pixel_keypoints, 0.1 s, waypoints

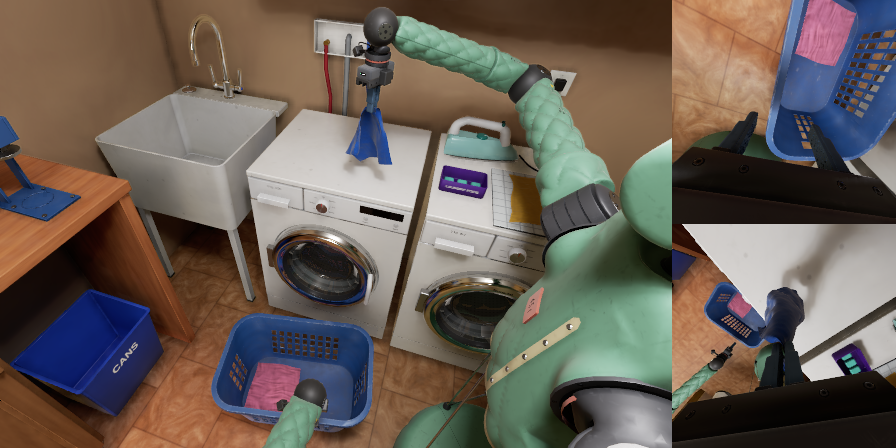R 105 -342 1012, -4 74 67, 67 -48 57, 5. L -68 579 1081, 0 59 81, 12 -80 59, 71. Camera 1549, 3 -74 -68

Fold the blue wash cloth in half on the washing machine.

R544259518538323520541320514 L475764500480750500475799500
